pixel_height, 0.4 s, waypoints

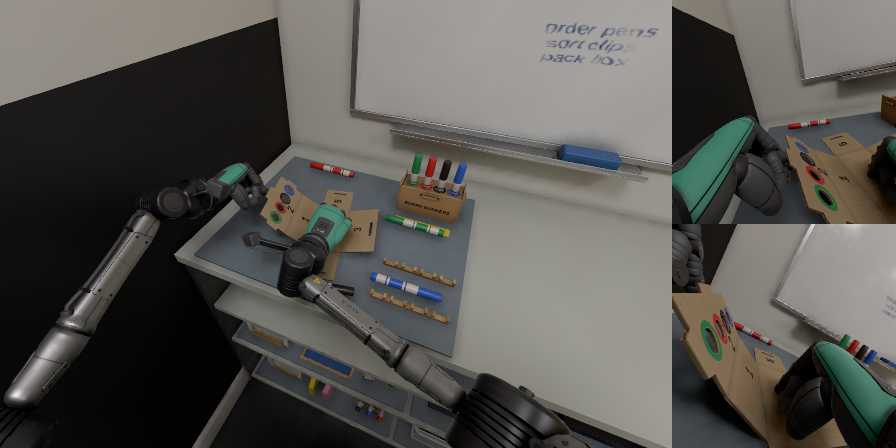R -17 472 484, 10 78 61, 39 -60 70, 0, tips 21 44 80, 17 49 125, 6 44 74, -10 40 66, -22 39 60. L -152 406 509, 54 78 31, -8 41 -91, 0, tips 21 -44 80, 17 -48 125, 7 -43 74, -10 -40 66, -23 -39 60. Base. Head -2 36. Camera 491, 0 69 72, 100 0 0

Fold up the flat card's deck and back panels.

R327228011497500500500t500500500i502489495m500500501r500500501l500500500 L286187115501521506500t500500500i500500500m500500500r500500500l500500500 B500500500
